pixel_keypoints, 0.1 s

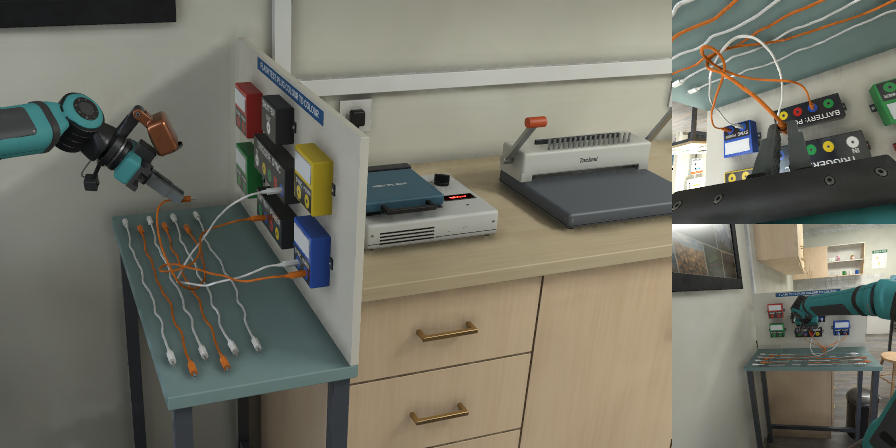R -298 -54 1618, 74 56 38, -16 -40 90, 11. Base. Camera 797, 3 -92 -40

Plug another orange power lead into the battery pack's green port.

R306404532357459540356453533 B500500500
